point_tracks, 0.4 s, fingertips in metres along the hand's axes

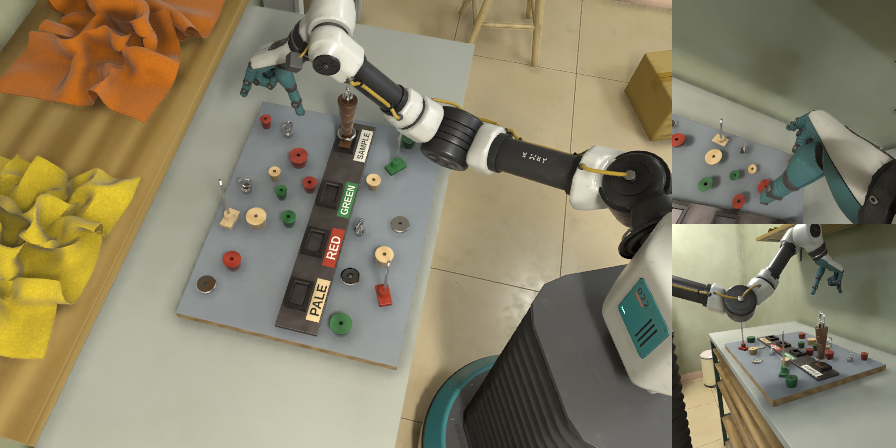R -121 -230 1177, -6 64 77, -92 -34 21, 71, tips 15 -12 123, 15 104 124, 6 44 74, -10 40 67, -21 39 60. Base. Camera 1162, 0 -52 -86
0: (269.0, 44.0, 1.085)
1: (292.1, 106.6, 1.168)
2: (248.3, 92.0, 1.187)
3 thumb: (0.015, -0.012, 0.123)
4 index: (0.015, 0.104, 0.124)
5 middle: (0.006, 0.044, 0.074)
6 ring: (-0.010, 0.040, 0.067)
7 little: (-0.021, 0.039, 0.060)
base: (0.000, 0.000, 0.000)

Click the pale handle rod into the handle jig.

0: (270.3, 43.1, 1.085)
1: (293.1, 105.8, 1.168)
2: (249.3, 91.1, 1.186)
4 index: (0.016, 0.106, 0.124)
6 ring: (-0.010, 0.040, 0.066)
base: (0.016, 0.021, 0.104)
